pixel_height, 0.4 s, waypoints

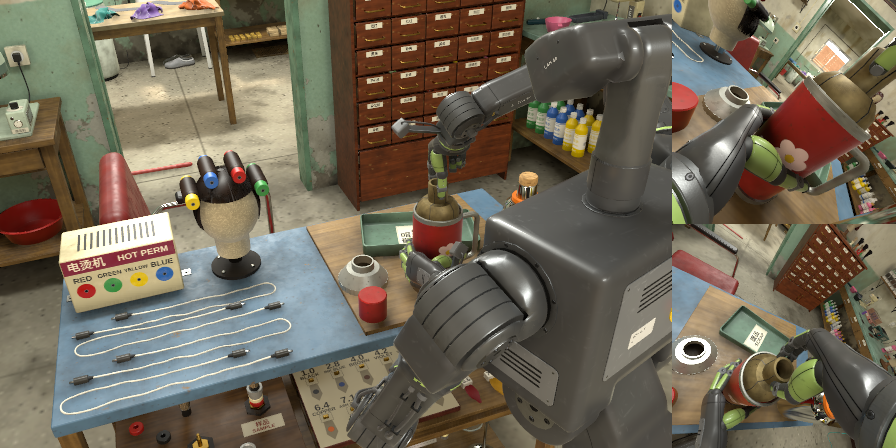R 181 604 1105, 1 100 0, 0 0 100, 33, tips 15 22 125, 24 70 126, 6 68 125, -10 40 61, -21 40 55. L 180 761 1102, 43 21 88, 90 2 -44, 96, tips 19 11 123, 22 -108 123, 5 -103 126, -12 -103 122, -28 -104 102. Base. Camera 859, -3 53 85, 100 5 0

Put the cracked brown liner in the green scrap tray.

R439156322500500500485t502517496i499490497m500493498r500501496l500501497 L435251096499500499491t502449501i498529506m499518500r501508501l500500500 B500500500
